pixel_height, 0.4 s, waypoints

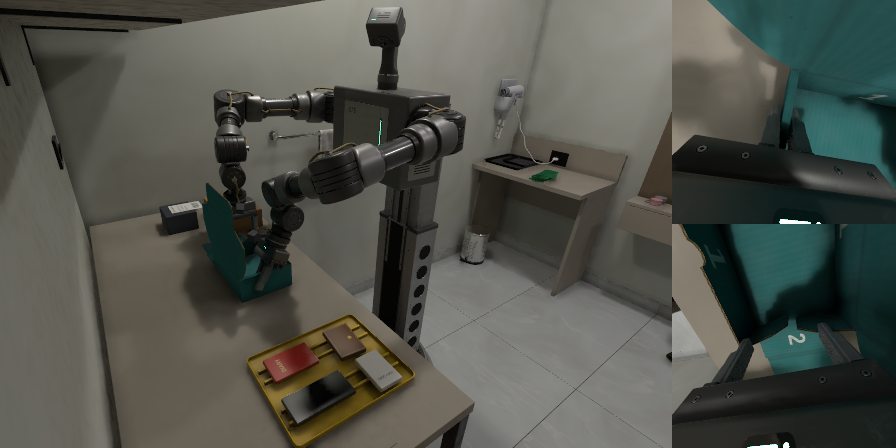R -298 553 1047, 2 100 1, -81 3 -58, 91. L -203 593 840, -38 87 -32, -56 7 83, 11. Base. Camera 633, 1 43 90, 100 -2 0

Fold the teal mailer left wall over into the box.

R239238071500500500501 L257287030498499499495 B500500500
